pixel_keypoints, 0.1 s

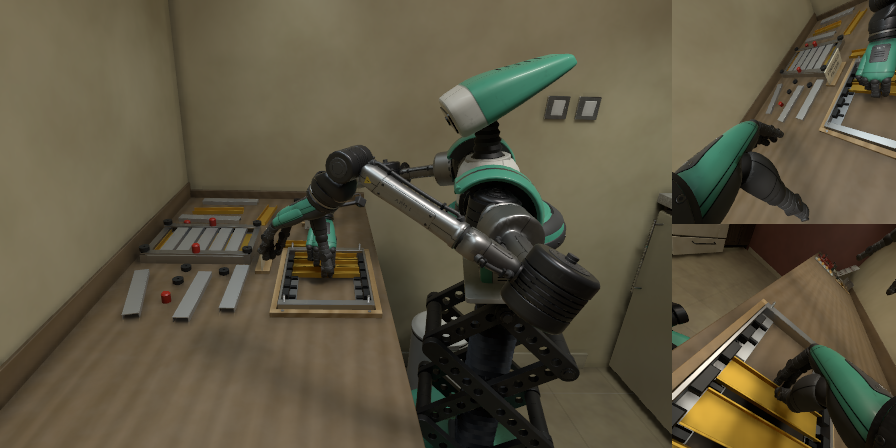R -23 126 1138, -4 93 37, 4 37 -93, 0, tips 15 41 124, 23 53 126, 6 53 126, -10 42 56, -22 42 51. L -64 63 791, -2 93 37, 86 20 -47, 96, tips 15 12 123, 21 -106 124, 4 -106 125, -13 -107 122, -28 -104 102. Base. Camera 573, 3 -93 -38

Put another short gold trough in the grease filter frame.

R492509501490569501490574501t501515494i498492497m500493497r500500500l500500500 L464457500 B500500500
